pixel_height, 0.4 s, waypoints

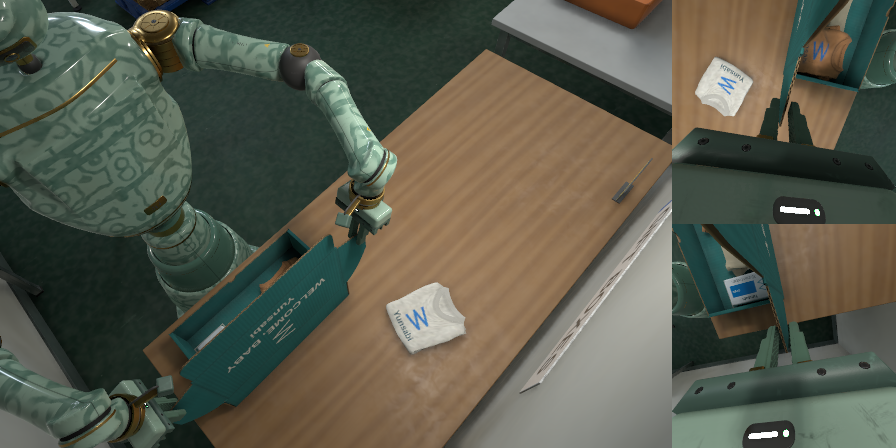R -375 848 87, 19 97 17, 70 -1 -71, 16. L -28 848 435, -18 97 -19, -70 1 71, 14. Base. Camera 1128, -8 87 48, 100 9 0

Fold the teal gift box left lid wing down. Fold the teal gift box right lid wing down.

R174408280500500500498 L356234280499500501496 B500500500
